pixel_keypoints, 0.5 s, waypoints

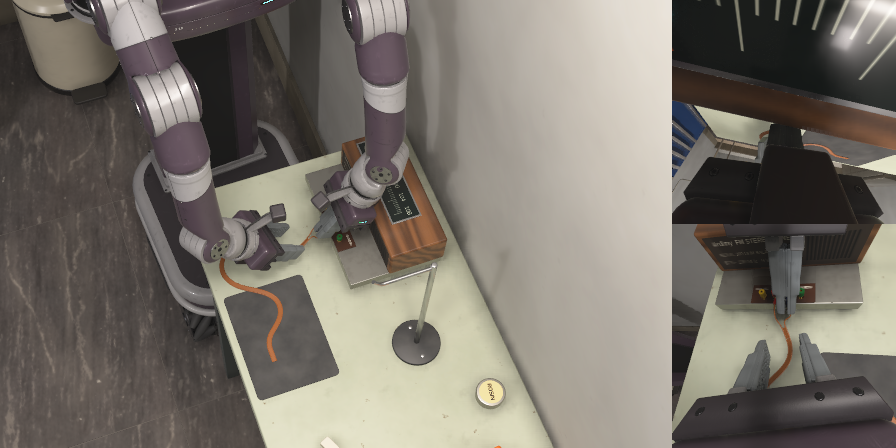R -85 30 1962, 55 3 83, 54 75 -38, 40. L -20 10 1977, -45 51 73, 34 86 -38, 3. Camera 1782, 3 -48 -88

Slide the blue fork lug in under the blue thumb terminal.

R409522500 L520452500491512501488499500
